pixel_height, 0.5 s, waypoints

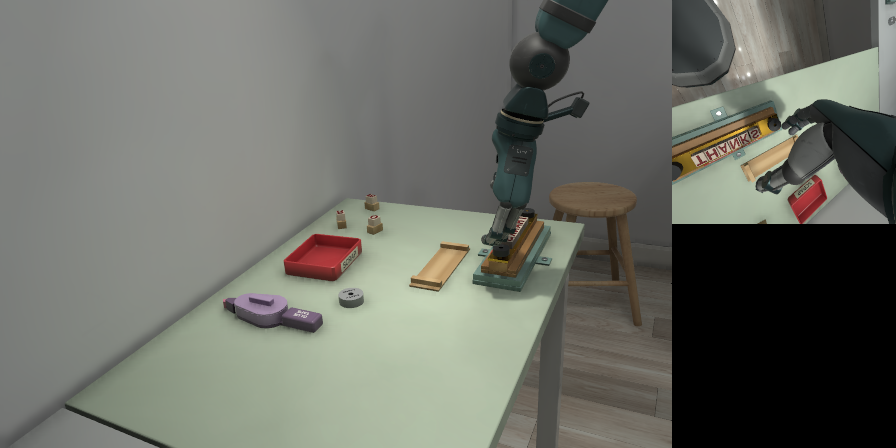R 214 362 860, -17 75 64, -21 61 -76, 83, tips 15 -3 124, 21 95 125, 4 96 125. Base. Camera 473, -4 39 92, 100 10 0

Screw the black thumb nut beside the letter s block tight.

R487209117513388474500t500500500i500500500m500500500
